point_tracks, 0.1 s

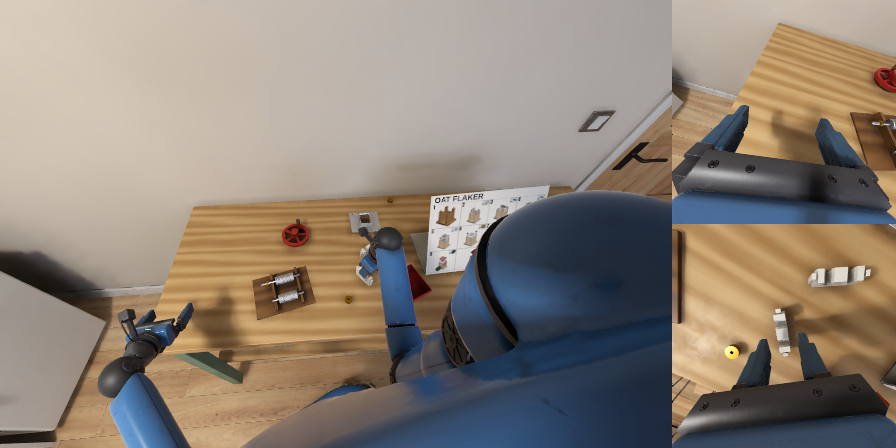R 112 158 885, -13 51 85, 74 -52 42, 40. L -478 256 743, -16 -26 95, 98 -15 12, 94. Base. Camera 864, 0 -63 -78
0: (376.8, 254.8, 0.783)
1: (361.5, 273.9, 0.873)
2: (373.4, 263.7, 0.898)
10: (147.6, 340.5, 0.629)
11: (190.4, 307.7, 0.750)
12: (148.7, 315.4, 0.736)
base: (0.000, 0.000, 0.000)

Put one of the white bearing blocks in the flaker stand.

0: (374.3, 256.9, 0.798)
1: (359.4, 275.4, 0.889)
2: (371.4, 265.4, 0.913)
10: (147.7, 340.6, 0.629)
11: (190.4, 307.7, 0.750)
12: (148.7, 315.5, 0.736)
